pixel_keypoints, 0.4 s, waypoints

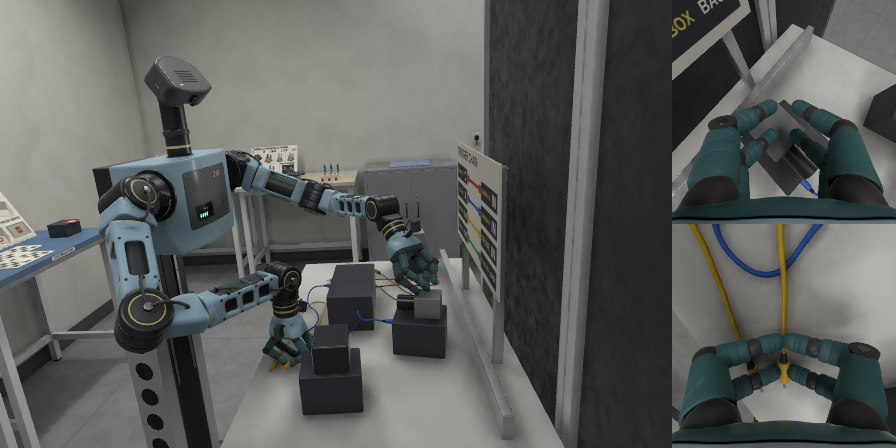R -103 333 1058, 8 96 26, 92 2 -38, 0, tips 19 -7 109, 19 8 109, -19 11 110, -19 -11 110. L 204 139 1027, 40 81 -42, -87 20 -44, 14, tips 19 15 131, 19 -15 131, -19 -14 131, -19 15 131. Base. Camera 1434, -8 -96 -26

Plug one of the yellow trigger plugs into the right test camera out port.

R452641501453708501461710501t500502498i500496497m500493497r500507497 L564528502581596501594589504t500500500i500500500m500495501r500501501 B500500500
